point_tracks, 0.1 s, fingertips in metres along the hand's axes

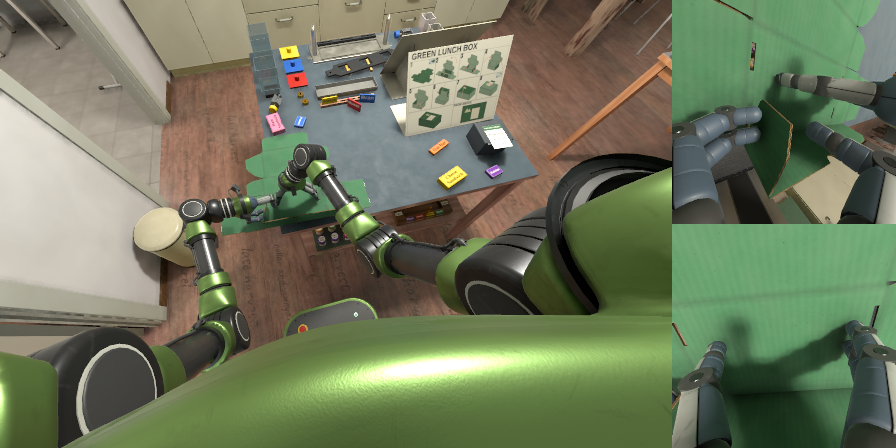R -145 -94 923, 0 40 92, 98 -20 9, 126, tips 0 -75 146, 12 74 147, -12 74 146. L -230 -50 866, 51 3 86, 77 -46 -44, 44, tips 0 31 129, 12 -30 131, -12 -31 131. Base. Camera 821, 0 -41 -91
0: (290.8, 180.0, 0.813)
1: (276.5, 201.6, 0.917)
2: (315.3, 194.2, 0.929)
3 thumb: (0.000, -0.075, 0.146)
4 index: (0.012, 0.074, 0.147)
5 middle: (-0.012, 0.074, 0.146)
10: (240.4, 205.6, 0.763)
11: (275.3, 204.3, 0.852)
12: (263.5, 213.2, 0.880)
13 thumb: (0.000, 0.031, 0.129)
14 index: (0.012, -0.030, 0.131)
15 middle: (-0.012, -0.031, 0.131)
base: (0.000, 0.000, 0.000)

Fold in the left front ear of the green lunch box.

0: (291.4, 181.6, 0.819)
1: (278.3, 203.0, 0.922)
2: (314.6, 195.9, 0.934)
3 thumb: (0.000, -0.071, 0.147)
4 index: (0.012, 0.070, 0.148)
5 middle: (-0.012, 0.066, 0.149)
10: (250.2, 203.8, 0.765)
11: (284.6, 206.3, 0.852)
12: (271.8, 213.3, 0.881)
14 index: (0.012, -0.029, 0.131)
15 middle: (-0.012, -0.029, 0.131)
